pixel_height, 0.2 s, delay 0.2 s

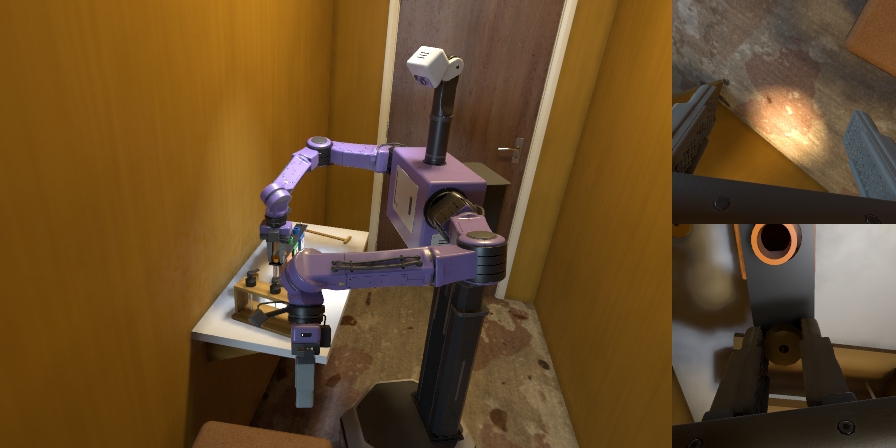R -155 733 1282, 1 100 0, 100 -1 -9, 27. L -27 623 617, 2 89 -46, -8 46 88, 94. Base. Camera 879, 2 43 90, 100 -5 0

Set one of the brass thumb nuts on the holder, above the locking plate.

R275257146500500500513 L303389256 B500500500
